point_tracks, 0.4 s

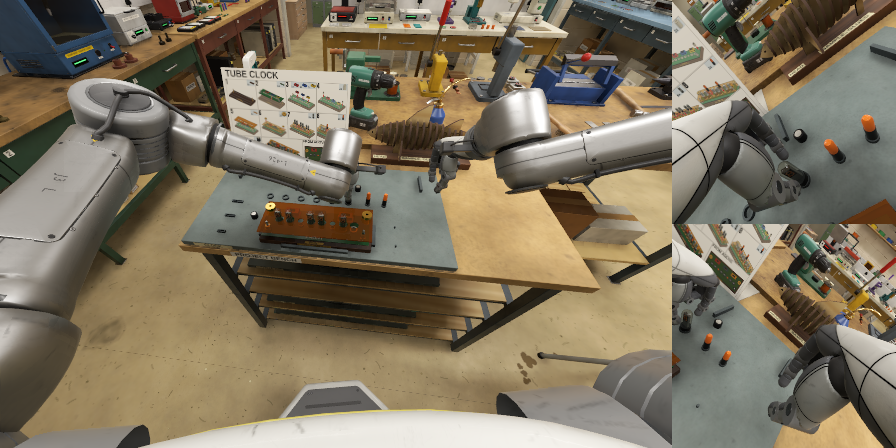R 243 -102 582, 0 65 76, -6 -76 64, 10, tips 15 32 134, 17 70 135, 7 47 80, -11 43 71. L 38 -97 710, 0 64 76, -10 76 -64, 16, tips 15 -29 134, 16 -75 136, 7 -47 80, -11 -43 71. Base. Head -4 50. Camera 548, 0 -64 -77
0: (453.2, 135.9, 0.491)
1: (436.6, 185.5, 0.572)
2: (432.4, 177.3, 0.592)
3: (0.015, 0.032, 0.134)
4: (0.017, 0.070, 0.135)
5: (0.007, 0.047, 0.080)
6: (-0.011, 0.043, 0.071)
10: (349.8, 155.7, 0.618)
11: (347.4, 194.4, 0.699)
12: (348.3, 186.3, 0.722)
13: (0.015, -0.029, 0.134)
14: (0.016, -0.075, 0.136)
15: (0.007, -0.047, 0.080)
16: (-0.011, -0.043, 0.071)
base: (0.000, 0.000, 0.000)
head: (-0.071, 0.868)

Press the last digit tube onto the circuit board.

0: (453.3, 136.0, 0.490)
1: (436.7, 185.5, 0.572)
2: (432.5, 177.4, 0.592)
3: (0.015, 0.031, 0.134)
4: (0.016, 0.070, 0.135)
5: (0.006, 0.047, 0.080)
10: (349.7, 156.9, 0.620)
11: (347.4, 195.3, 0.701)
12: (348.2, 187.3, 0.723)
13: (0.015, -0.030, 0.134)
